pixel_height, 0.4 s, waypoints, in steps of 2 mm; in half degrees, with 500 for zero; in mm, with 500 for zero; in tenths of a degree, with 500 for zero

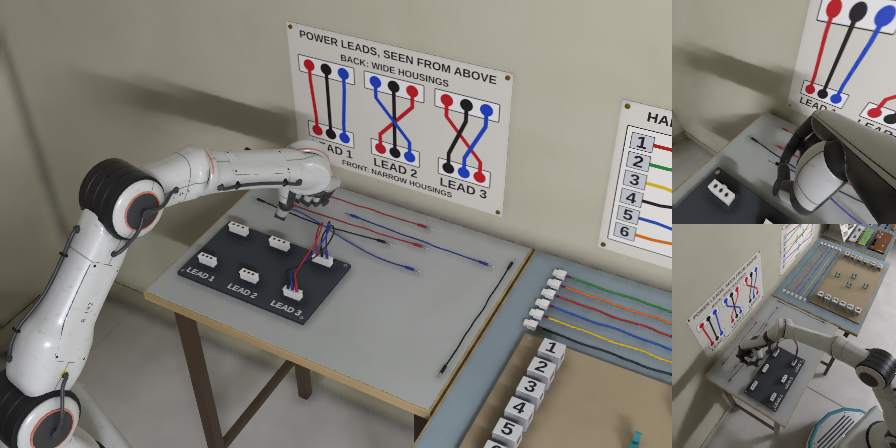R -180 1196 1492, -38 92 13, 36 1 93, 0, tips 25 56 154, 27 76 156, 9 61 93, -14 58 83, -30 58 75. Base. Camera 2030, -4 64 77, 100 6 0

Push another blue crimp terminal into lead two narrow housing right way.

R290164471519537518501t501508496i501492496m500502497r500502497l500501498
